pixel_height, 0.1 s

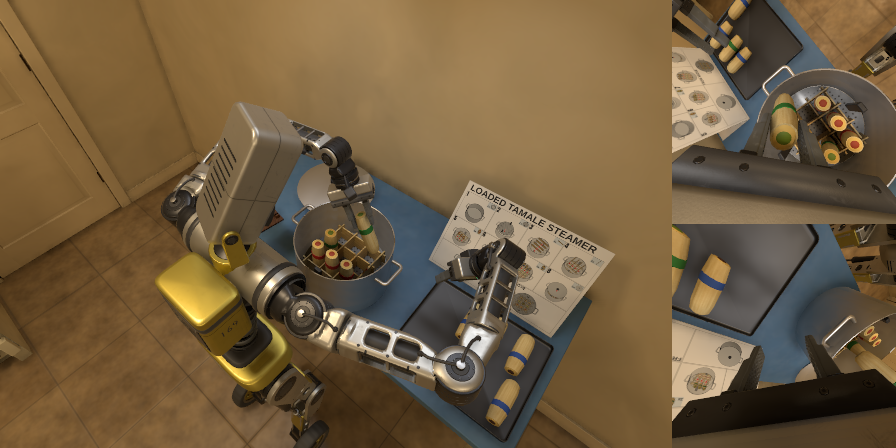R 285 886 545, -33 90 29, -94 -27 -21, 58. L 59 805 673, 33 90 -29, -94 35 2, 36. Base. Camera 1109, -1 77 64, 100 2 0

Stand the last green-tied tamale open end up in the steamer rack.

R466290191482528495500 L358219301501475517496 B500500500
